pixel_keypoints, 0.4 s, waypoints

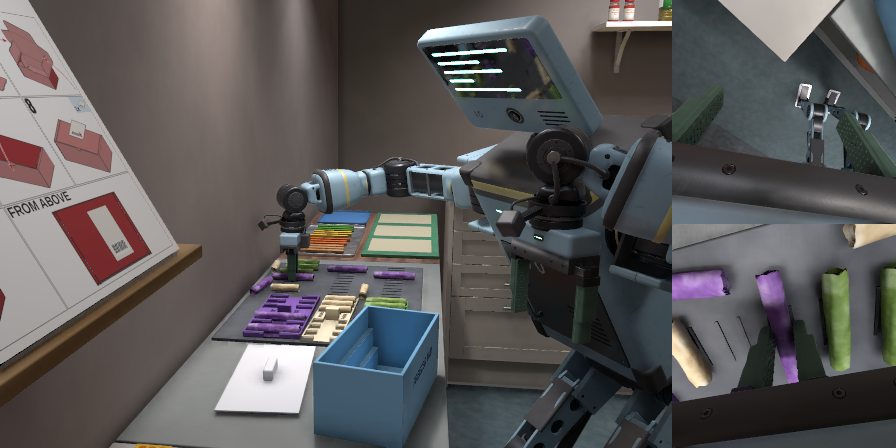R -115 136 1749, 0 98 21, 14 -21 97, 19. L 272 119 833, 0 98 21, -36 -20 91, 110. Base. Camera 519, 0 -98 -21

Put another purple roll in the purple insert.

R456487487455555489457551485 L717501500 B500500500
